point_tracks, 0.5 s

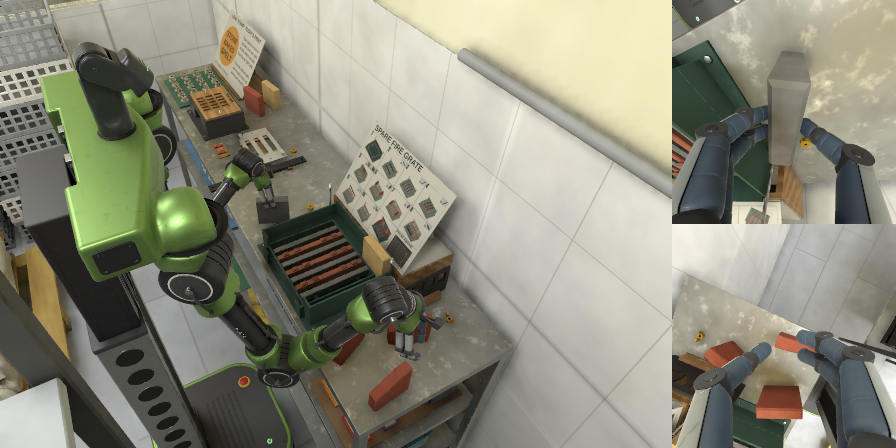R 189 285 1131, 25 78 57, -53 60 -60, 27, tips 0 -23 145, 12 22 146, -12 22 146. L -227 -79 1704, 24 71 66, -7 -66 75, 28, tips 0 24 146, 12 -21 147, -12 -21 147. Base. Camera 1247, 1 -70 -71
0: (407.3, 309.4, 1.063)
1: (419.8, 336.8, 1.146)
2: (411.2, 351.9, 1.117)
3: (0.000, -0.023, 0.145)
4: (0.012, 0.022, 0.146)
5: (-0.012, 0.022, 0.146)
10: (259.3, 174.2, 1.625)
11: (271.2, 196.5, 1.722)
12: (270.8, 204.9, 1.686)
13: (0.000, 0.024, 0.146)
14: (0.012, -0.021, 0.147)
15: (-0.012, -0.021, 0.147)
base: (0.000, 0.000, 0.000)

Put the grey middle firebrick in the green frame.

0: (407.4, 309.4, 1.063)
1: (419.9, 336.8, 1.146)
2: (411.2, 351.9, 1.117)
10: (259.3, 173.3, 1.623)
11: (271.1, 197.3, 1.712)
12: (270.9, 202.4, 1.691)
13: (0.000, 0.000, 0.135)
14: (0.012, -0.002, 0.140)
15: (-0.012, -0.002, 0.140)
